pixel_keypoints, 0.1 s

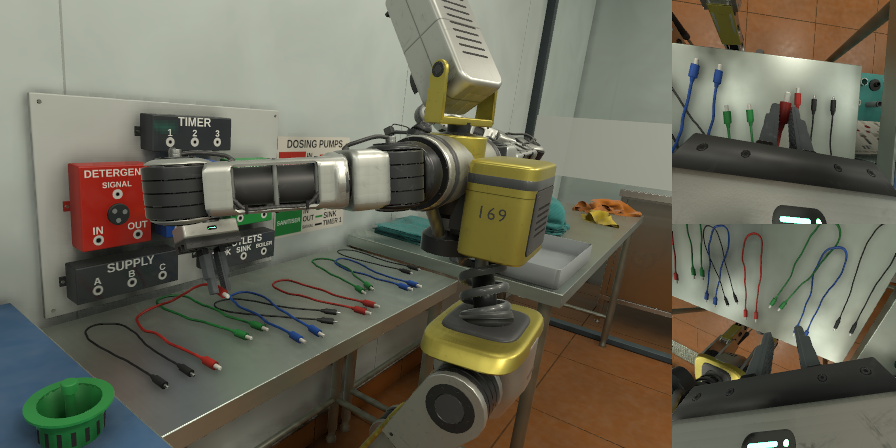R 172 -107 1266, -37 93 2, 13 4 99, 30. L -215 115 850, 26 96 -12, -73 11 -68, 14. Base. Camera 460, 8 -97 -24

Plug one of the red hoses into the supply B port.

R578380500 L362492525361587531371586514 B500500500
